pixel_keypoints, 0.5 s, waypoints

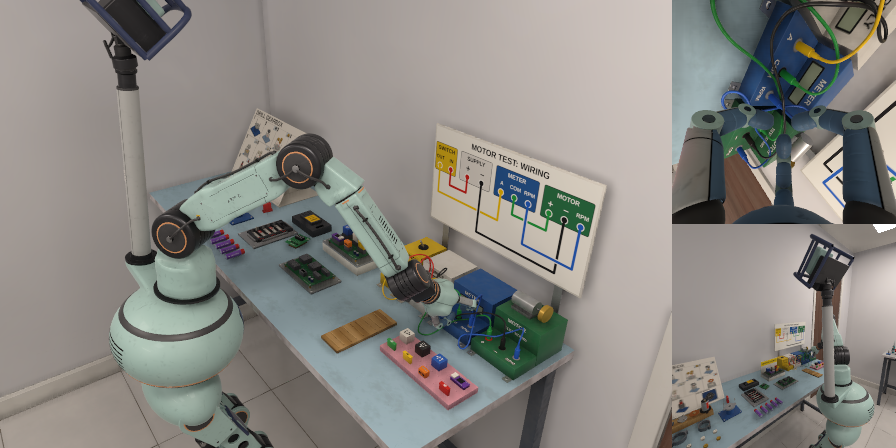R 310 215 1449, 60 36 72, 52 -85 -1, 22, tips 0 -21 131, 16 9 131, -16 9 130. Base. Camera 998, -2 -88 -48

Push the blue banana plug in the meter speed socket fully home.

R596616504613649502624625502t500500502i502502502m497502502
